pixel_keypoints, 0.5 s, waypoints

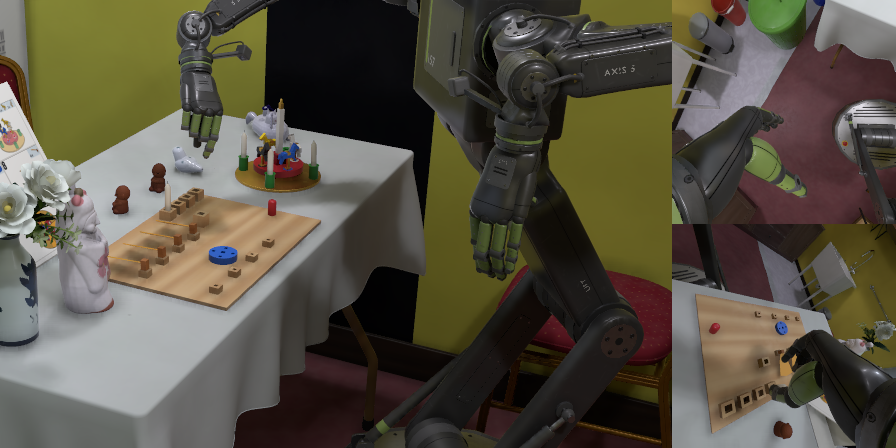R -256 -149 2142, -20 92 35, 40 40 -83, 26, tips 15 18 125, 15 75 125, 6 43 74, -10 40 66, -21 39 60. L 229 12 1492, 33 60 73, 58 -74 35, 96, tips 15 12 123, 21 -106 124, 4 -106 125, -13 -107 122, -28 -104 102. Base. Camera 1635, 6 -91 -41

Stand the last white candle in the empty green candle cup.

R331320483328405486333416488t500500501i500500500m500500500r500500500l500499500 L648428499 B500500500
